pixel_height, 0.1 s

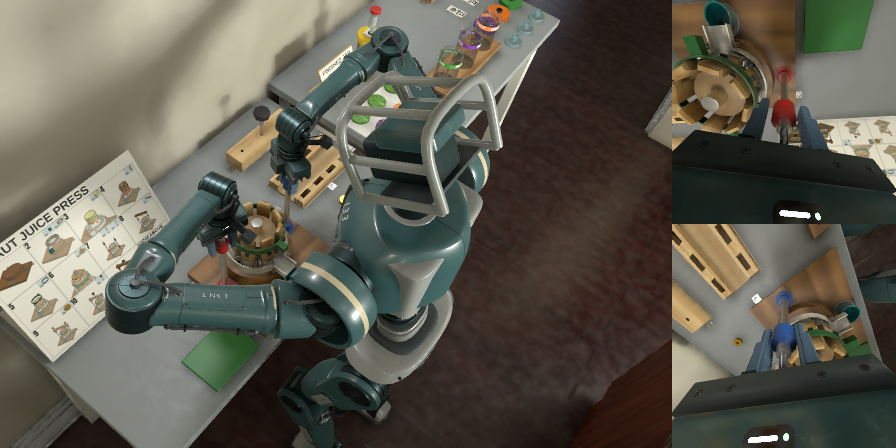R 12 1178 915, -1 100 1, 53 1 -85, 30. L -128 1177 727, -1 100 1, -81 0 -59, 40. Base. Camera 1395, 9 82 56, 99 -11 0

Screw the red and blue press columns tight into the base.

R287183217500547500490 L221245217501442499500 B500500500
